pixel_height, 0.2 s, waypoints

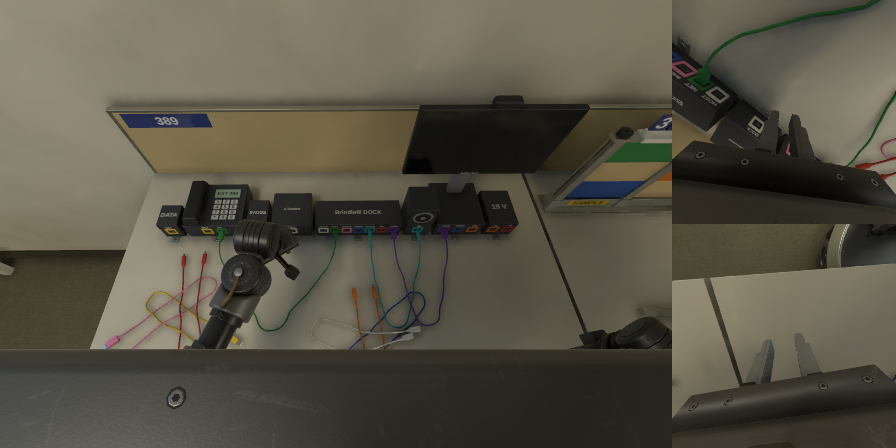R 530 754 80, 0 100 0, -99 0 -17, 30. L -143 745 344, 7 95 30, -87 20 -45, 16. Base. Head 0 60. Camera 829, 0 87 50, 100 0 0

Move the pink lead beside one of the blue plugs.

R571360075 L257256083490471496500 B500500500 E500499
